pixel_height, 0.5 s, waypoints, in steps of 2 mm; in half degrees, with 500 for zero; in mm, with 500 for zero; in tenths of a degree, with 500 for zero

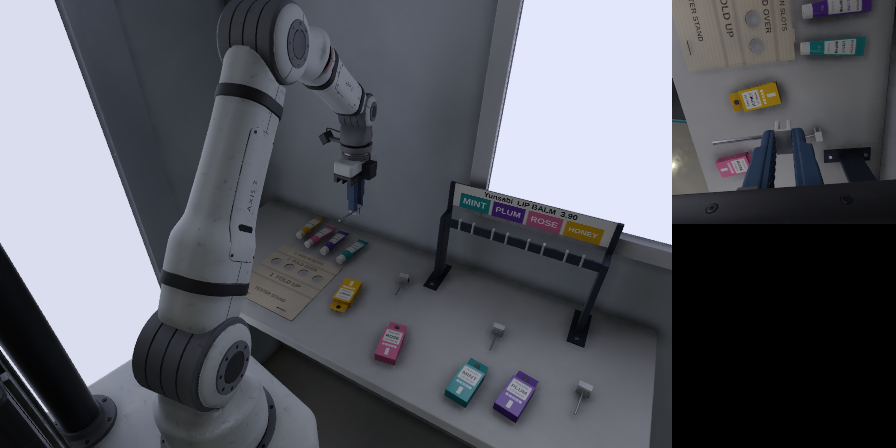R 26 535 859, -2 100 -5, 57 5 82, 14. Base. Camera 1594, -2 57 82, 100 4 0

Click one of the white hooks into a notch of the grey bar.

R441200540504499498486 B500500500
